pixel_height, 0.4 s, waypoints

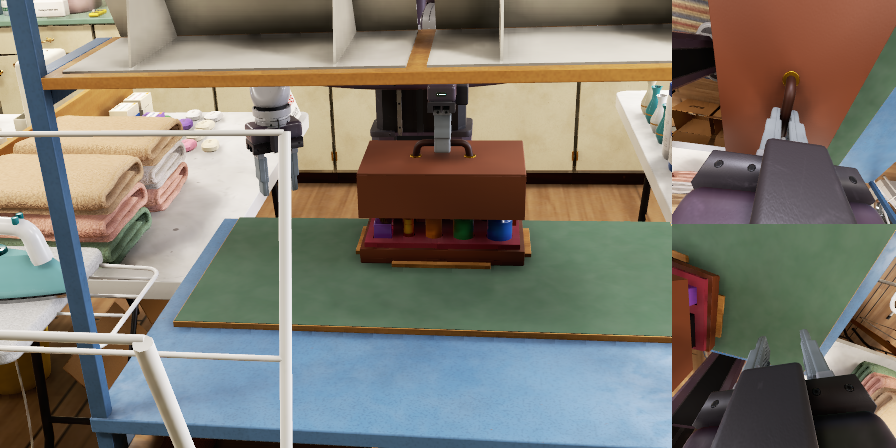R -141 591 1531, 0 100 -1, -93 0 -37, 45. L 167 536 1552, -1 100 0, -16 -1 -99, 13. Base. Camera 750, -2 40 91, 100 6 0

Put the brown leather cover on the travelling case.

R277184158 L442168165501500499487 B500500500
